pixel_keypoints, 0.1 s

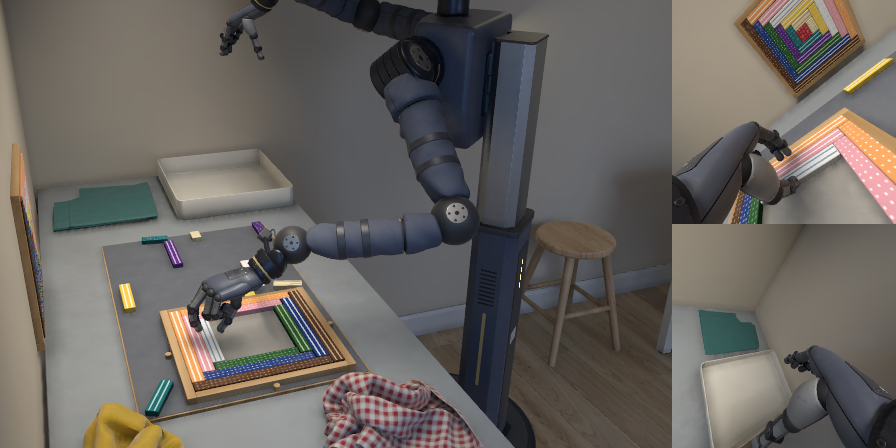R -248 -449 1936, -1 91 40, -88 -20 43, 96, tips 15 -12 123, 21 106 124, 4 106 125, -13 107 122, -28 104 102. L -241 193 1411, -32 91 25, 87 18 45, 30, tips 15 -25 124, 24 -69 125, 7 -70 126, -10 -40 65, -21 -39 59. Base. Camera 804, 1 -91 -40

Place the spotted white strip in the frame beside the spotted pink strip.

R404175500 L392551514390635515368633517t500498500i500501500m500501500r500500500l500500500 B500500500
